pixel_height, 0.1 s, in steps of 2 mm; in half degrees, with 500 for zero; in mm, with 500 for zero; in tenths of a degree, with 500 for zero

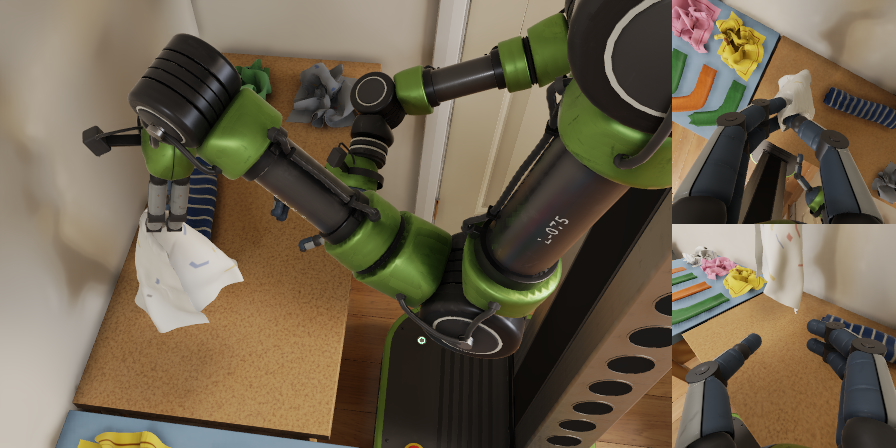R -87 813 560, -78 35 -52, -58 -10 81, 50, tips 0 -34 146, 12 33 147, -12 33 147. L -222 611 440, -28 94 -19, -25 12 96, 0, tips 0 4 146, 12 -6 147, -12 -6 148. Base. Camera 1697, -2 82 57, 100 3 0

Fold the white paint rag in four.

R295226442498504499500t500500500i500500500m500500499 L159213544503479493500t500476486i500518491m500520490 B500500500
